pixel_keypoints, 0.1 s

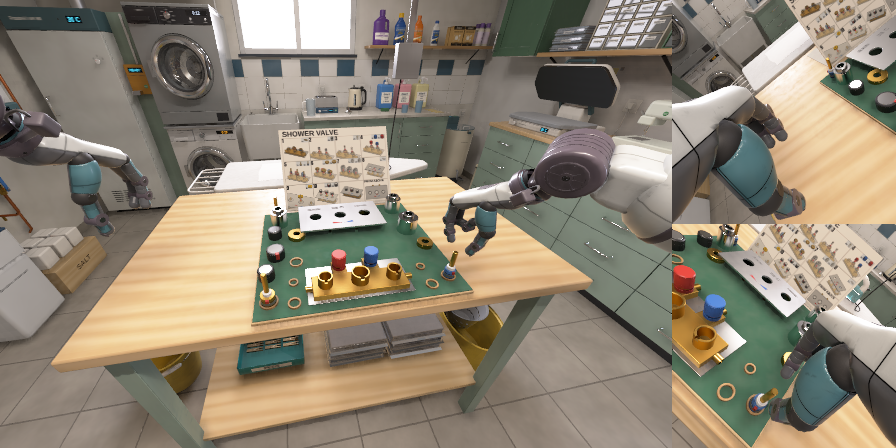R 293 41 583, 0 84 55, -44 -49 75, 18, tips 22 31 153, 23 84 155, 9 55 93. L -411 -23 484, 0 83 55, 0 55 -83, 75, tips 21 -11 154, 30 -105 155, 6 -106 154. Base. Head -10 33. Camera 480, 0 -84 -55

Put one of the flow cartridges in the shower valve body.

R639457501631533496616517505t500500500i500500500m500500500 L255389499268502493305462504t500500500i500500500m500500500 B500500500 E500501
